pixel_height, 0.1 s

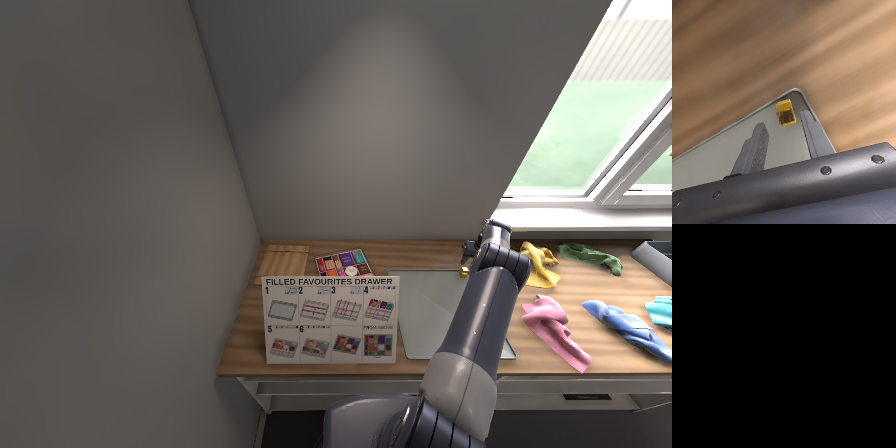R 563 733 620, 5 98 20, 97 0 -24, 40. Base. Camera 825, 0 64 77, 100 0 0

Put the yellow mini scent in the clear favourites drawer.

R468263087500499500500 B500500500
